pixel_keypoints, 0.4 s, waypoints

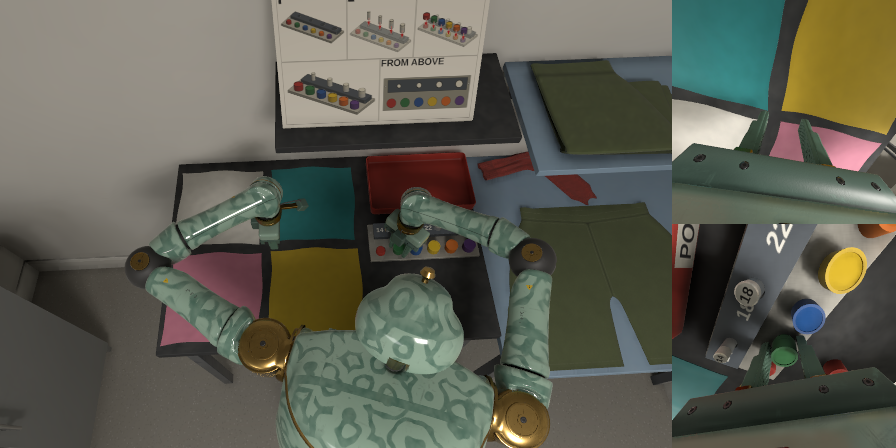R 177 68 1284, -9 54 84, 74 60 -31, 35. L -165 34 1222, -1 46 89, 5 89 -46, 43. Base. Camera 1197, 0 -46 -89

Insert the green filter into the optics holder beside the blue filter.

R569498473554517482572539480 L432486500
